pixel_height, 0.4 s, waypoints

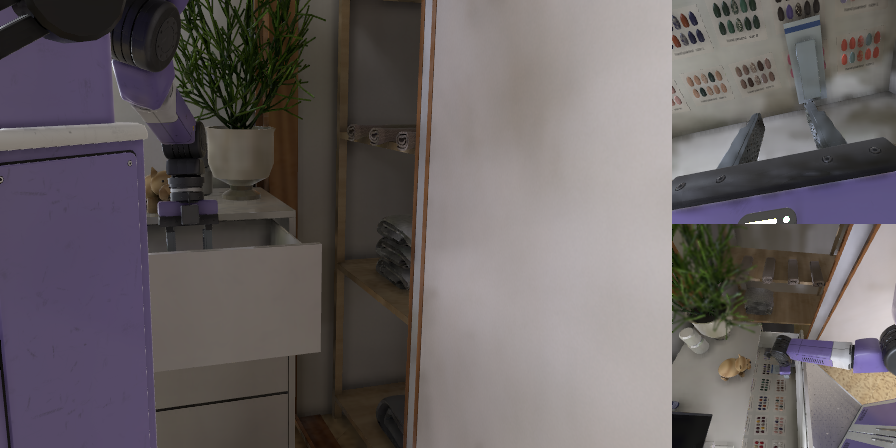R -279 354 1201, 5 99 -13, 94 0 33, 54. Camera 494, 0 20 98, 100 -2 0

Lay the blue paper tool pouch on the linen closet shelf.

R218308057483501494500
